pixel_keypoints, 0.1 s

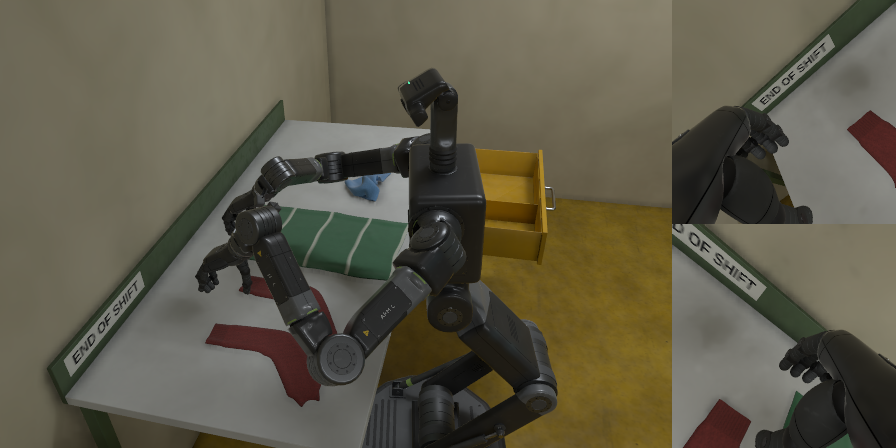R -258 23 1637, -1 82 57, -97 -13 18, 67, tips 15 6 124, 21 87 125, 4 88 125, -12 88 122, -27 93 108. L -239 138 1302, 4 83 56, 94 16 -30, 66, tips 15 -6 124, 21 -87 125, 4 -88 125, -12 -88 122, -27 -93 108. Base. Camera 1932, -5 -83 -56

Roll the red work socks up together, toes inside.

R404467506419523507397518504t500513500i500489500m500488500r500489500l500489502 L404537529422604527399591529t500491500i500506500m500506500r500508500l500509502 B500500500
